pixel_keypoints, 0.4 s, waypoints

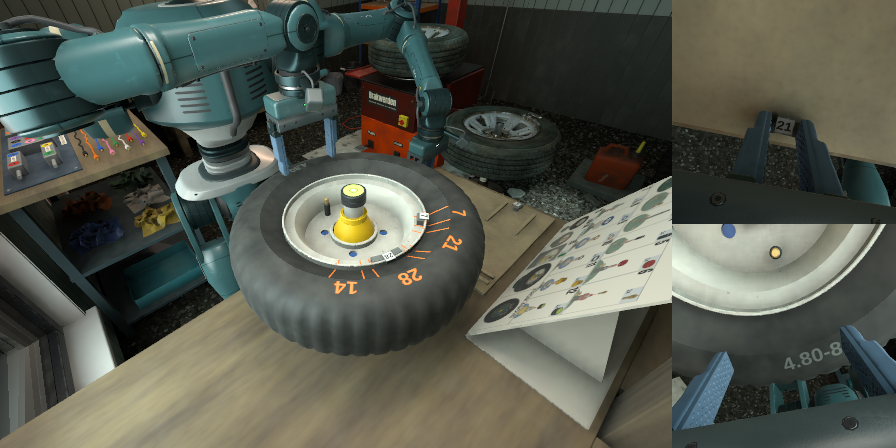R -52 -122 579, 5 75 66, -83 40 -39, 90. L 247 -132 883, 5 75 66, -76 46 -46, 22. Base. Camera 526, -6 -75 -66

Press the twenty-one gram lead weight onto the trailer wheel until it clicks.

R463301500 L592370500583432503590426496 B500500500
